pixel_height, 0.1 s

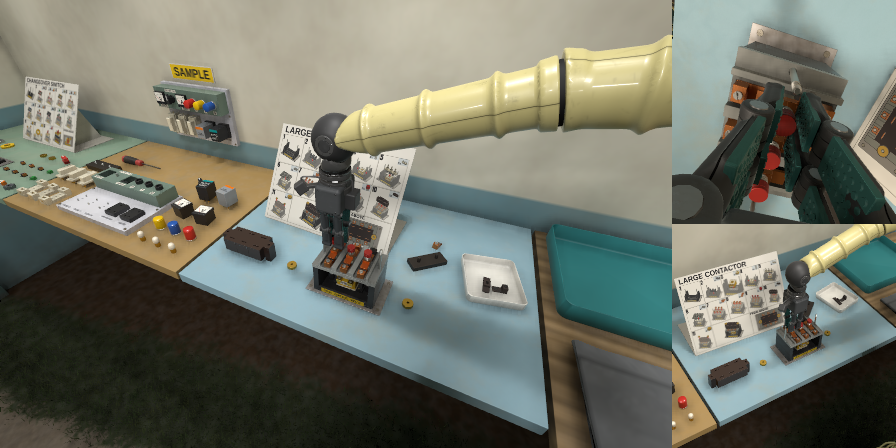R -1 434 525, 0 100 0, 42 0 91, 13. Base. Camera 579, 0 60 80, 100 0 0

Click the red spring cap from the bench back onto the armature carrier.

R335238140500500500495 B500500500
